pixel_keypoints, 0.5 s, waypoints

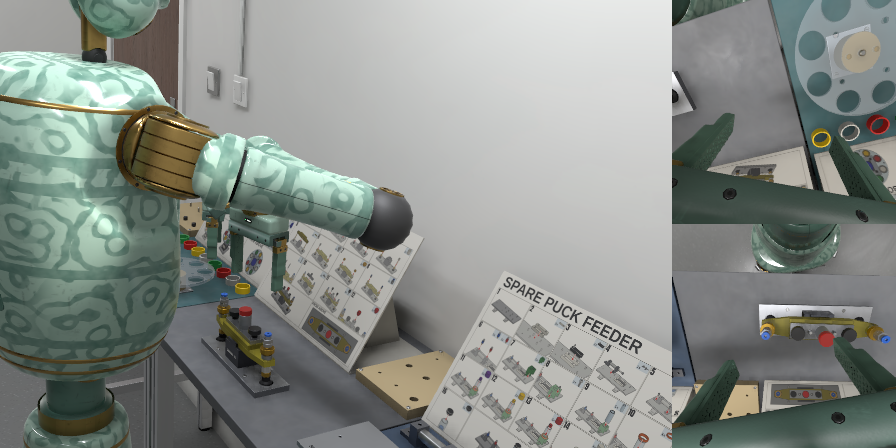R -143 91 1444, -7 95 30, -71 -26 65, 100. L -271 47 1793, -7 95 30, -5 -30 95, 100. Base. Camera 741, 7 -95 -30

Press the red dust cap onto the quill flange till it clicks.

done
